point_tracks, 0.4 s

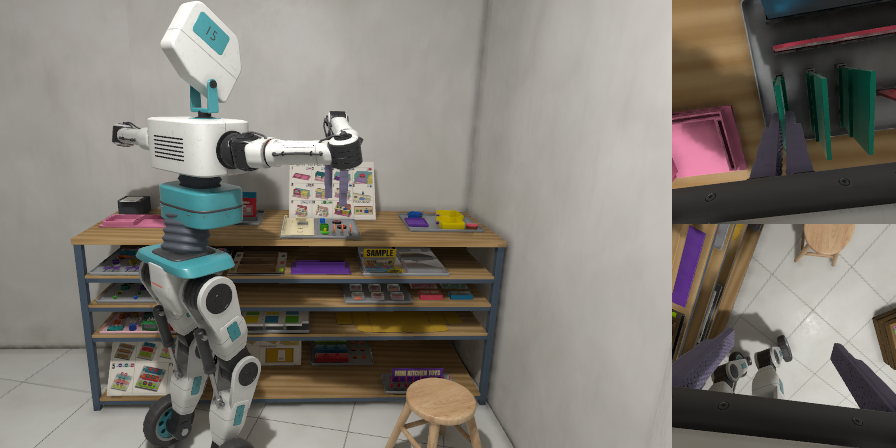R -2 -87 1598, -2 97 26, 35 25 -90, 128. L -645 -108 2171, -3 97 26, 100 1 7, 5. Base. Camera 565, 2 -97 -26
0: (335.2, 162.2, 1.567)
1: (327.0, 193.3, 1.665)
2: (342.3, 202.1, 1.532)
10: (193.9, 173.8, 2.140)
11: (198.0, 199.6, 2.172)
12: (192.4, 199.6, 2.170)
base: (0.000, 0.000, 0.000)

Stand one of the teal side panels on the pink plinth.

0: (335.2, 162.2, 1.567)
1: (327.1, 193.3, 1.665)
2: (342.3, 202.1, 1.532)
10: (191.8, 168.6, 2.132)
11: (195.4, 194.6, 2.164)
12: (190.9, 194.6, 2.163)
